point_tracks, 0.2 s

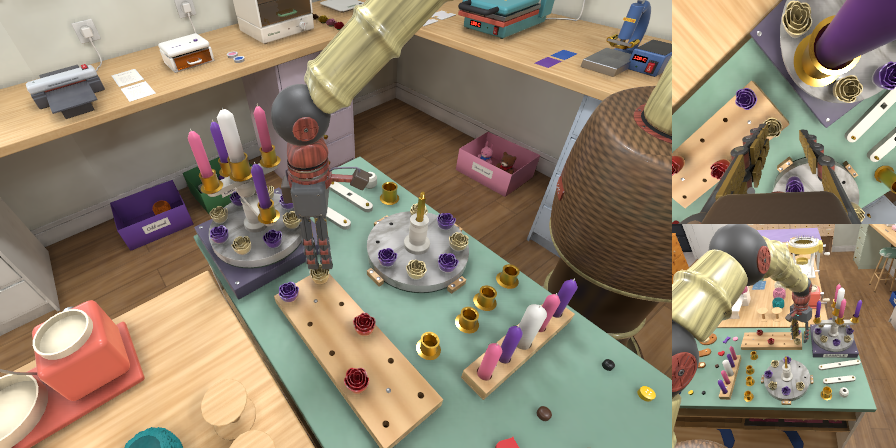R -29 45 735, 7 71 70, 4 -70 71, 49. Camera 639, -7 -71 -70
0: (312.7, 199.3, 0.651)
1: (318.5, 261.2, 0.711)
2: (321.1, 233.8, 0.760)

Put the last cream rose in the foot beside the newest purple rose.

0: (309.9, 212.1, 0.645)
1: (315.4, 273.6, 0.704)
2: (318.3, 245.3, 0.754)
